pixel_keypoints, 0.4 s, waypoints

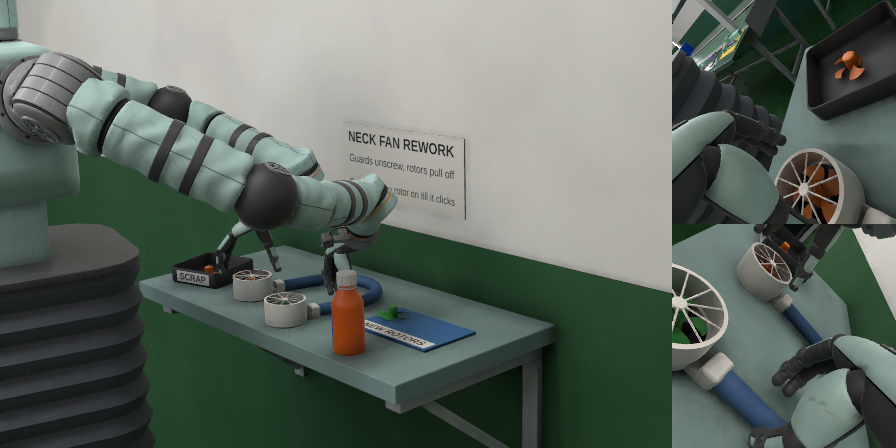R 8 117 1795, 4 97 24, -42 -20 88, 38, tips 12 13 104, 20 64 105, 5 65 105. L -155 78 1890, 4 97 24, 100 -3 -5, 81, tips 13 9 104, 20 -88 105, 5 -88 106. Base. Camera 585, -4 -97 -24

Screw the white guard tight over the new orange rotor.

R498460483505570484496557483t500501500i500500500m499500500 L395431502425523511371532494t500500500i500499500m500500500 B501501500
